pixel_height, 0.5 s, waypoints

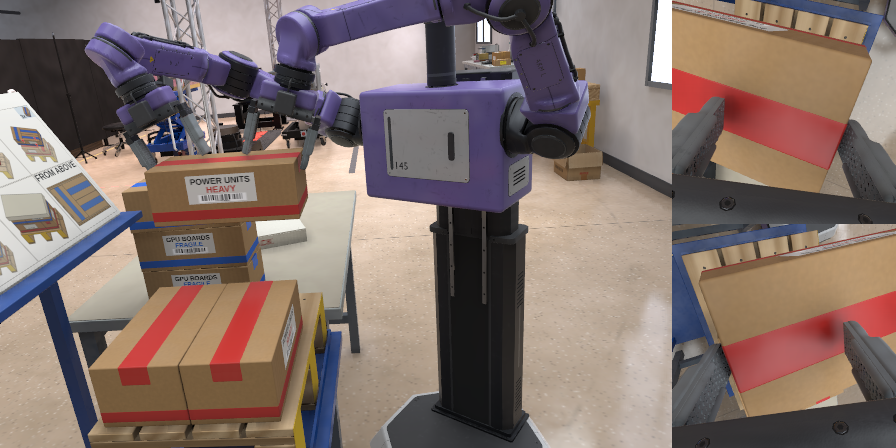R -303 167 938, 35 94 -1, 94 -35 -6, 94. L -123 171 926, -34 94 1, 94 34 -6, 94. Base. Camera 565, -3 32 95, 100 9 0

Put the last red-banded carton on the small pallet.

R191220273498498495500 L272215272501499506500 B500500500
